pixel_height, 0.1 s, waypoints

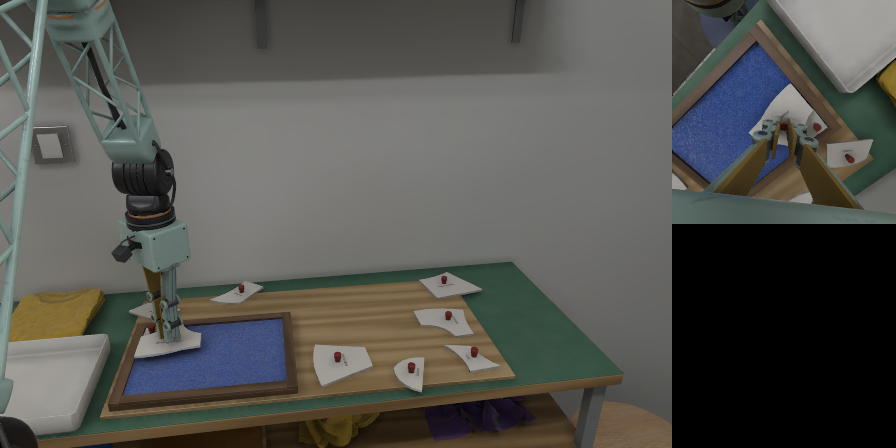R -354 625 939, 0 100 0, -75 0 67, 13. Base. Camera 691, 0 39 92, 100 1 0

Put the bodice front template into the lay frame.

R168332054500499500487
